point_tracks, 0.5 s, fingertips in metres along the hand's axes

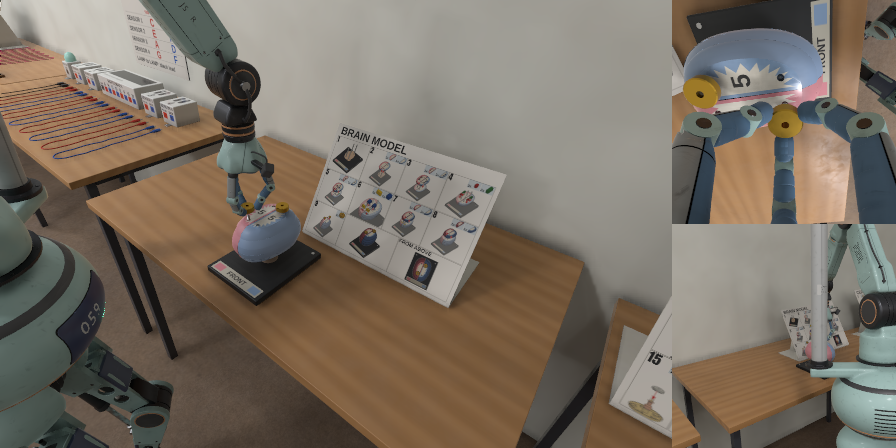R -186 -41 773, -4 82 57, -97 10 -20, 24, tips 0 -19 147, 18 11 146, -18 10 146. Base. Camera 598, 4 -81 -58
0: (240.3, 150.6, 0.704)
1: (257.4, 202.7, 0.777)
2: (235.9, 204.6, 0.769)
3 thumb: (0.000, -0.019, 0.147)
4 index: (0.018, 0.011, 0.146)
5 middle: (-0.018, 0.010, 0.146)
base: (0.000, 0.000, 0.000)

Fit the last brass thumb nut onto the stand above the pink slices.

0: (240.7, 156.2, 0.712)
1: (254.1, 207.6, 0.783)
2: (239.8, 208.8, 0.777)
3 thumb: (0.000, -0.008, 0.142)
4 index: (0.005, 0.002, 0.140)
5 middle: (-0.006, 0.003, 0.140)
